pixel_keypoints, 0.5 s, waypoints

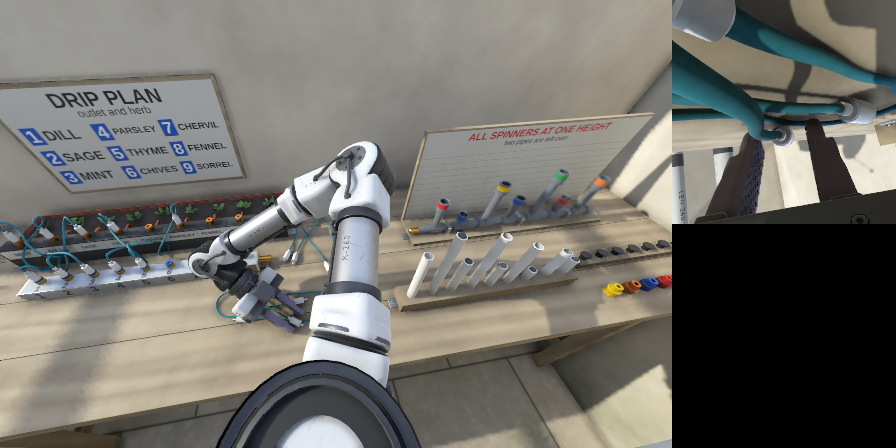R -97 216 561, 75 64 17, 42 -66 63, 32. Base. Head -9 46. Camera 573, 0 -69 -72

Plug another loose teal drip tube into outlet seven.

R415595507454647525459635489 B500500500
